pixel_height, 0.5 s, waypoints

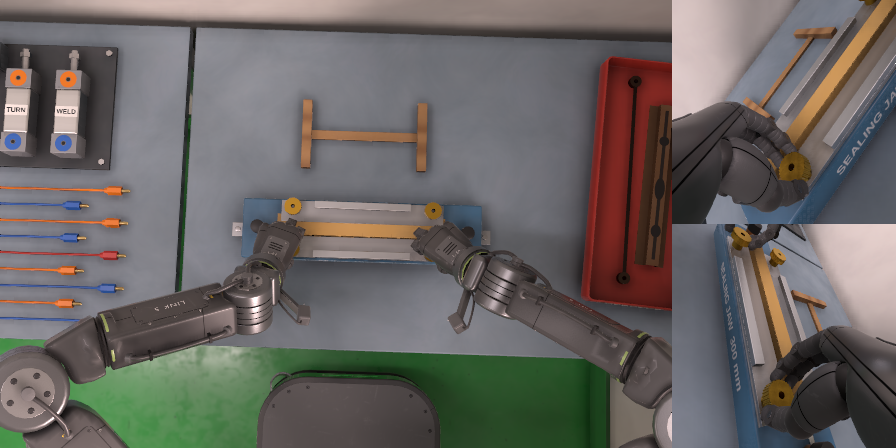R 151 1172 78, 0 100 -1, -71 1 70, 21, tips 12 22 104, 20 55 105, 5 57 105, -8 33 49, -18 34 44. L -80 1171 88, -1 100 0, -34 0 -94, 22, tips 14 -22 105, 20 -58 106, 4 -55 105, -8 -34 48, -18 -34 43. Base. Camera 1240, 0 99 11, 100 0 0

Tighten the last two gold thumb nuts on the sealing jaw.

R431253068500596500484t503531487i498487495m500484493r499502499l500500500 L288247069500596499483t502472488i498518494m501514494r500500500l500500501 B500500500
